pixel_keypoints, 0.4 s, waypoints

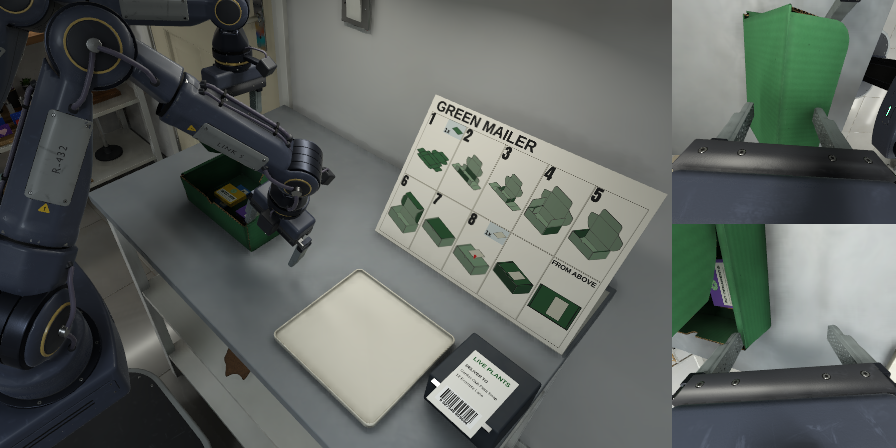R -121 27 920, -30 50 81, 71 69 -17, 110. L -192 -193 947, -6 77 64, -70 42 -58, 76. Base. Camera 711, 1 -73 -68

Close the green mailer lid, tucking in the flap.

R446473510414496510458560504 L391305522375401520414378520 B500500500
